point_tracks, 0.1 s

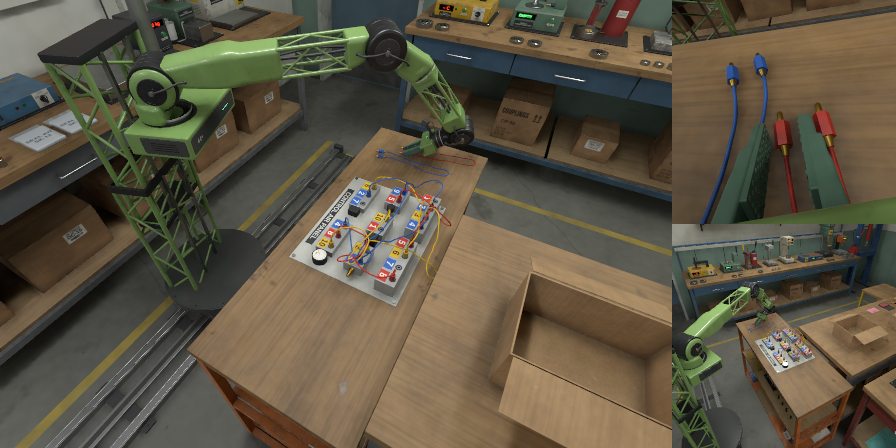R 280 -299 1477, -80 22 56, 27 -70 66, 26. Base. Camera 883, 0 -68 -73
0: (430.1, 140.8, 1.409)
1: (401.8, 154.0, 1.461)
2: (403.5, 147.7, 1.492)
base: (0.000, 0.000, 0.000)

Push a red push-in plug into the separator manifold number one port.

0: (430.1, 140.8, 1.409)
1: (402.3, 152.2, 1.470)
2: (403.0, 149.5, 1.483)
